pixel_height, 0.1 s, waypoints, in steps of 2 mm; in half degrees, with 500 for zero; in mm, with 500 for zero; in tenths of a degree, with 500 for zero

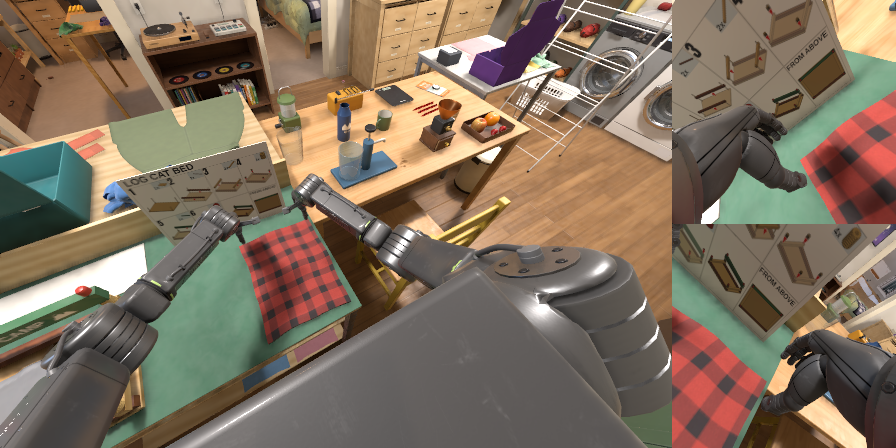R -118 656 503, 2 100 -4, -47 4 88, 56, tips 12 5 105, 18 74 105, 3 73 105, -11 74 102, -23 76 91. L -308 654 408, 2 100 -3, 47 -4 -88, 57, tips 13 -4 104, 18 -74 105, 4 -74 105, -10 -75 102, -23 -76 91. Base. Camera 1595, 0 83 56, 100 0 0

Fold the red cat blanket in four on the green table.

R301211464501500500501t500500500i500501500m500500500r500499500l500500500 L240234465501500500501t500500500i500500500m500500500r500500500l500500500 B500500500
